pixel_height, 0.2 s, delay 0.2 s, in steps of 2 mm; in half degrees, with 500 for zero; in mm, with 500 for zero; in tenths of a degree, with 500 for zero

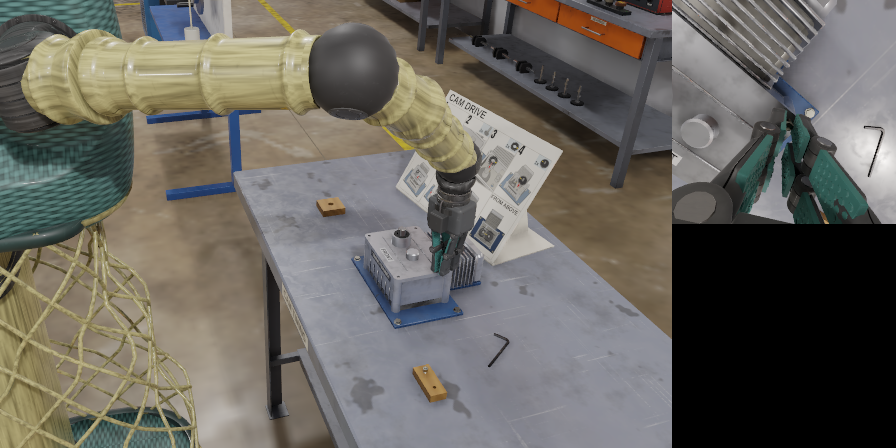R 242 781 1150, 0 100 -1, 68 -1 -73, 9. Base. Camera 1757, 1 52 86, 100 -3 0

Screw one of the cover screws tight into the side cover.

R442259488500575500491 B500500500
